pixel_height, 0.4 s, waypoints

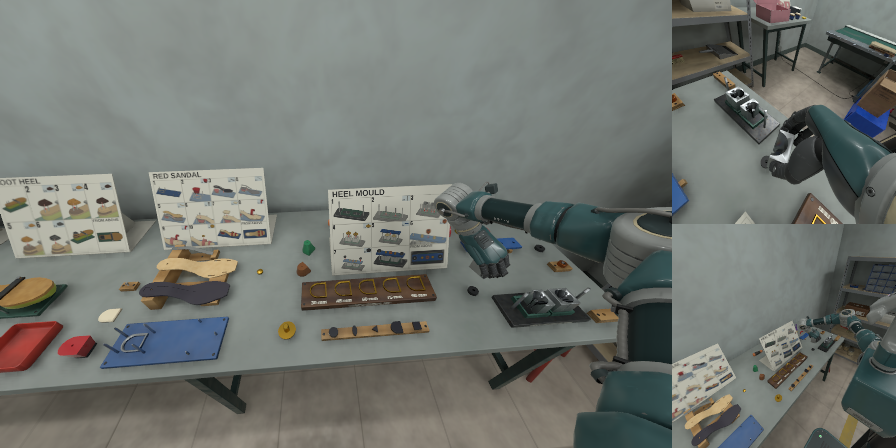R 423 498 407, 37 91 20, 45 1 -90, 46, tips 15 17 124, 21 77 125, 4 78 126, -12 71 122, -27 73 109. Base. Camera 665, 0 66 75, 100 1 0

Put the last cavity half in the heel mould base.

R485260168500500500485t501521496i500487498m500493498l500500500 B510476500
